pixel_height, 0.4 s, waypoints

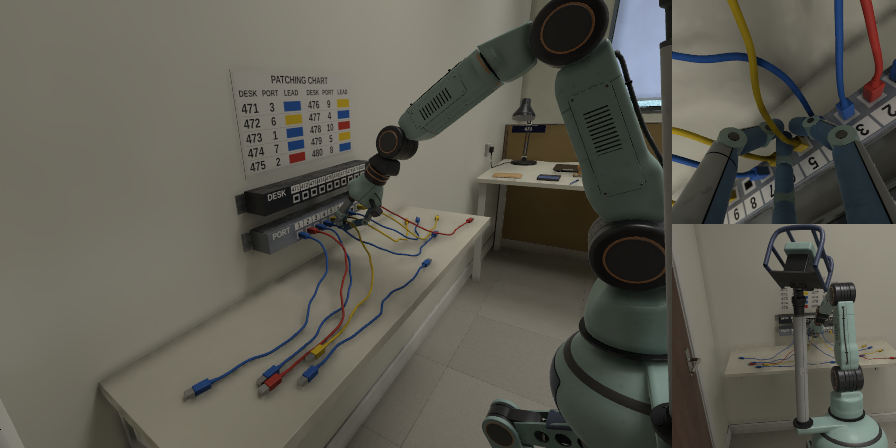R 6 298 850, -51 82 24, -81 -56 18, 5, tips 0 -9 147, 12 7 146, -7 4 146. Base. Camera 413, -2 33 94, 100 6 0

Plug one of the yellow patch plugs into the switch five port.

R348223114492498508508t500501500i501501501m497511505 B500500500
